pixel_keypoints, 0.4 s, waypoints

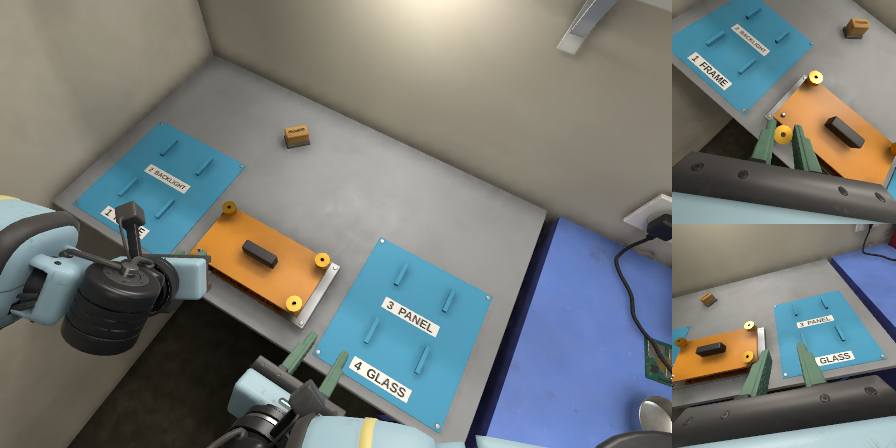R -15 164 478, 40 -35 85, 86 46 -21, 36. L -225 53 576, -2 -14 99, 100 3 2, 23. Base. Camera 624, 4 -46 -89

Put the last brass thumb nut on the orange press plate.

R438803500 L325552549368526539349525539 B500500500
